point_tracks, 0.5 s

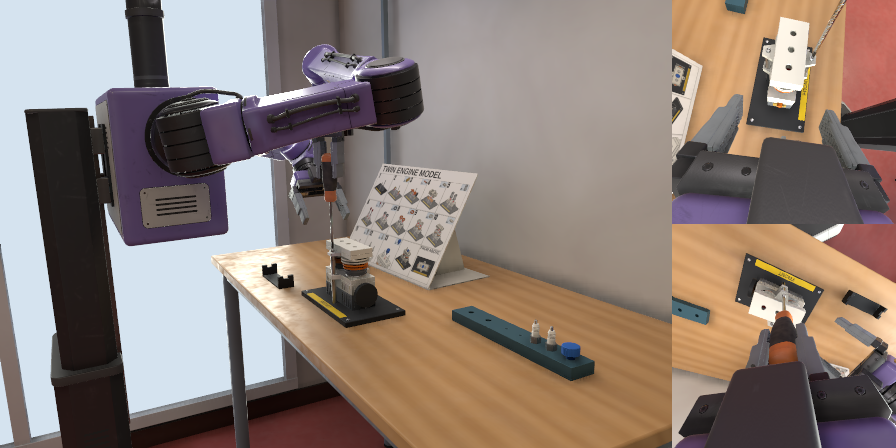R -13 -110 1160, 4 98 20, -86 -7 51, 29. L -25 -21 1307, 33 81 -49, -90 12 -41, 94. Base. Camera 416, -4 -98 -19
0: (326.1, 112.4, 1.136)
1: (338.7, 170.9, 1.148)
2: (318.9, 170.5, 1.173)
10: (308.9, 175.3, 1.367)
11: (302.0, 216.7, 1.284)
12: (345.9, 211.5, 1.331)
base: (0.000, 0.000, 0.000)

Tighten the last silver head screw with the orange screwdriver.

0: (326.1, 114.4, 1.137)
1: (333.2, 172.7, 1.156)
2: (324.1, 172.6, 1.165)
10: (308.8, 175.3, 1.367)
11: (301.9, 216.7, 1.284)
12: (345.8, 211.5, 1.331)
